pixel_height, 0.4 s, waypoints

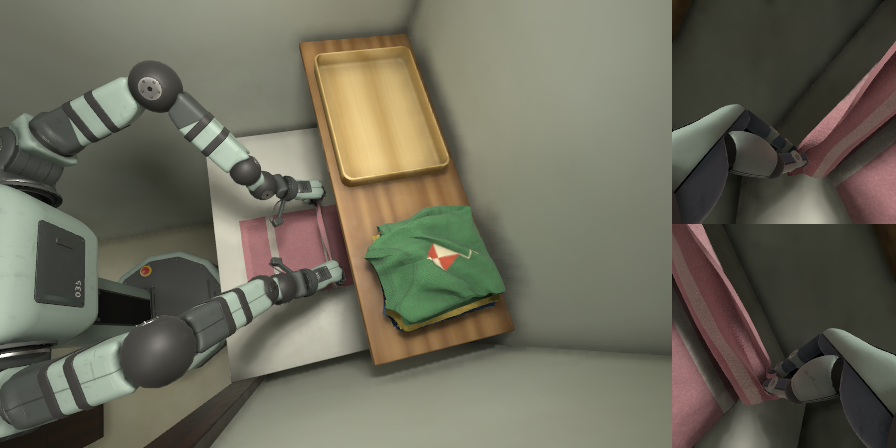R 82 864 146, 32 95 -1, 83 -27 49, 0, tips 13 30 105, 15 42 105, 2 38 106, -11 38 103. L 34 865 359, 26 96 7, -93 27 -23, 0, tips 17 -29 106, 14 -42 105, 4 -40 105, -11 -38 103. Base. Camera 965, 9 94 32, 99 -10 0

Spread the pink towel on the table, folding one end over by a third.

R319279061495490508500t502523490i501487494m502494496r500500500 L304207060498500509500t498477491i502512495m500504498r500500500 B500500500
